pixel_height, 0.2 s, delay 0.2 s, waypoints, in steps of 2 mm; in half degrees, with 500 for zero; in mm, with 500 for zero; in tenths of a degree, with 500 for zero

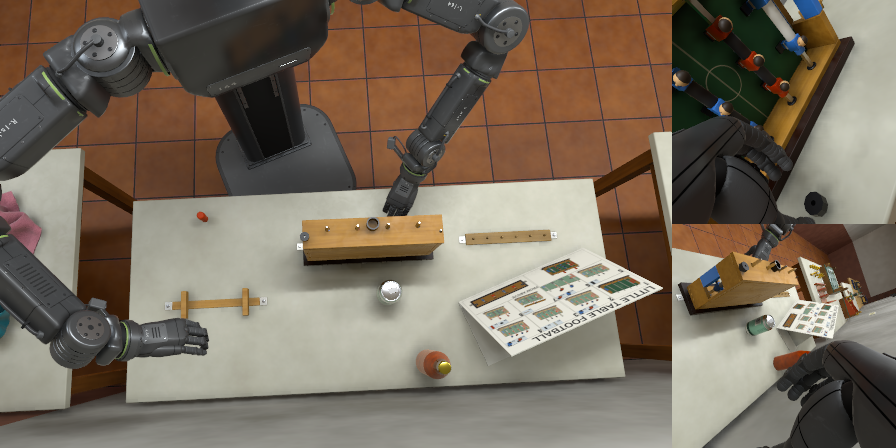R -286 951 -20, 12 94 -32, 93 0 37, 50, tips 12 8 104, 18 70 106, 4 71 106, -11 71 102, -23 73 92. L 143 1243 329, 0 100 0, 45 0 89, 42, tips 13 -12 105, 18 -66 105, 3 -66 105, -11 -67 102, -23 -68 92. Base. Camera 1946, 0 98 21, 100 0 0

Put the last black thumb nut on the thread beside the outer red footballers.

R183342498500501500499i500500500m500500500r500500500l500500500 L391205330500500500488t500495500i500507500m500508500r500508500l500504500 B500500500
